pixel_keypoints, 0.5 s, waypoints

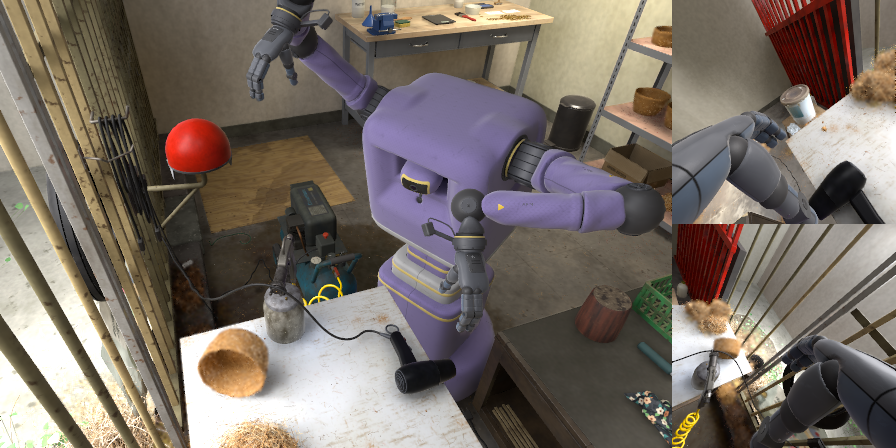R -129 -294 958, 0 78 62, -70 44 -56, 83, tips 17 -11 104, 26 92 107, 7 92 107. L 238 165 903, -20 81 55, -25 -58 77, 83, tips 17 11 104, 26 -92 107, 7 -92 107. Camera 923, 0 -78 -62

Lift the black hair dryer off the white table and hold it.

R434206500 L622625584591657571615712581
